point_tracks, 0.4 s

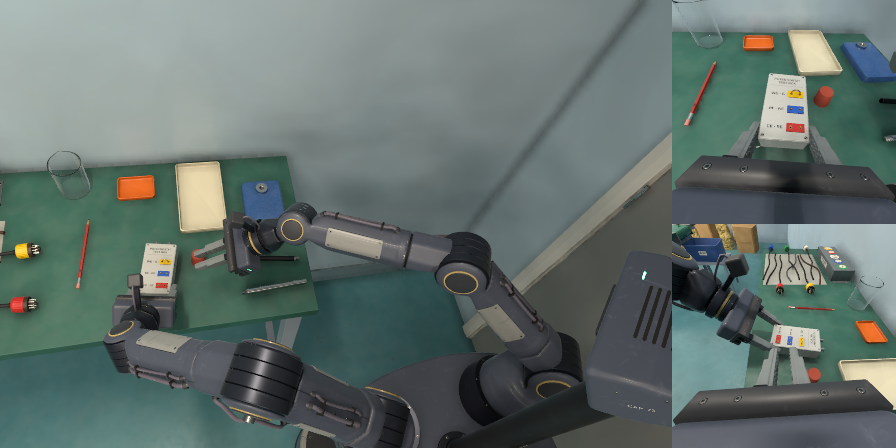R -271 72 1028, -89 33 31, -19 -90 40, 16. L -383 139 1076, -14 -31 94, 98 6 17, 66. Camera 1085, 17 -52 -84
0: (251.0, 239.9, 0.991)
1: (201.7, 266.9, 1.021)
2: (200.2, 250.6, 1.035)
10: (141.8, 316.5, 0.963)
11: (174.9, 289.6, 1.083)
12: (132.5, 288.1, 1.069)

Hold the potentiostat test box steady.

0: (235.4, 253.9, 1.004)
1: (183.0, 273.1, 1.031)
2: (184.9, 257.3, 1.048)
10: (147.9, 332.0, 0.953)
11: (179.6, 303.3, 1.071)
12: (142.0, 301.2, 1.060)
